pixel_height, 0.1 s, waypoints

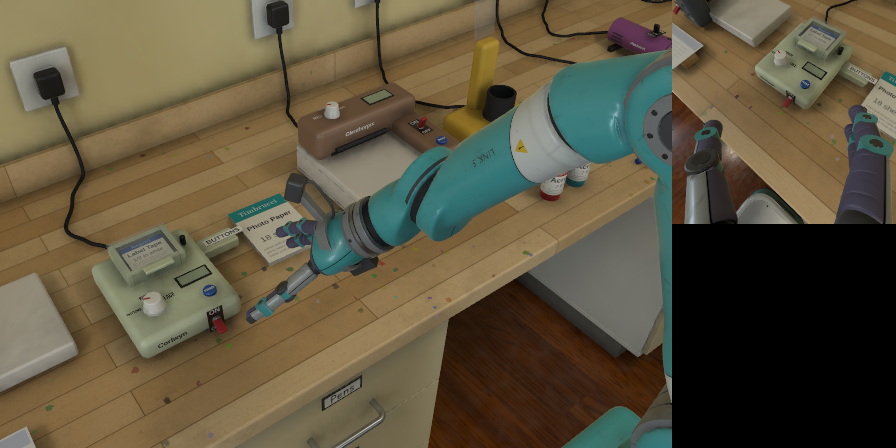R -70 564 552, -74 64 18, 23 0 97, 106, tips 0 -64 122, 10 62 123, -10 62 123. Camera 702, 0 66 75, 100 0 0

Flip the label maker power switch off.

done
